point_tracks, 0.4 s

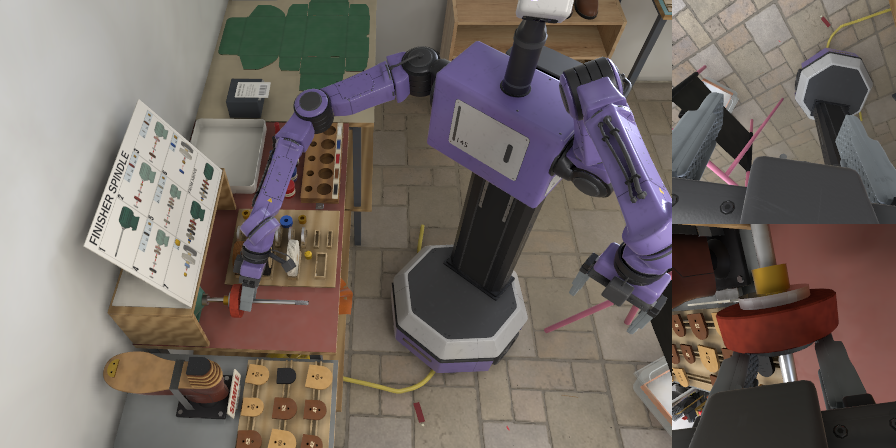R -221 190 1399, -20 88 42, 6 -42 91, 47. L 451 135 929, 4 57 82, -73 -55 42, 94. Camera 1347, -4 -57 -82
0: (254.0, 257.7, 1.348)
1: (244.4, 305.9, 1.369)
2: (249.9, 291.4, 1.430)
10: (633.9, 267.4, 0.831)
11: (574.0, 283.8, 0.953)
12: (637.4, 325.2, 0.905)

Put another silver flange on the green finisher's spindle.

0: (237.9, 257.3, 1.352)
1: (228.8, 304.1, 1.377)
2: (233.9, 292.2, 1.427)
10: (634.0, 267.5, 0.831)
11: (574.0, 283.8, 0.952)
12: (637.5, 325.3, 0.905)
